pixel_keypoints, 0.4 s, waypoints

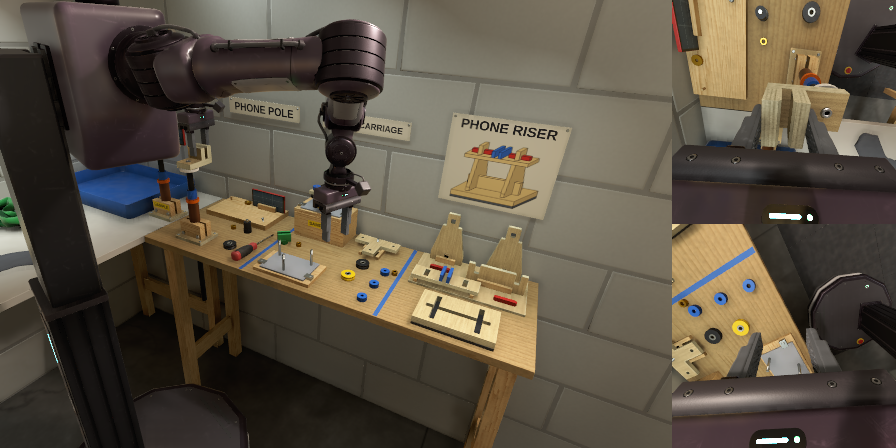R -1 21 950, -5 90 44, -75 26 -61, 50. L -433 -234 1243, -5 90 44, -41 38 -83, 44. Base. Camera 649, 5 -90 -44

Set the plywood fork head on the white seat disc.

R501442500 L360331500354393496371386503 B500500500
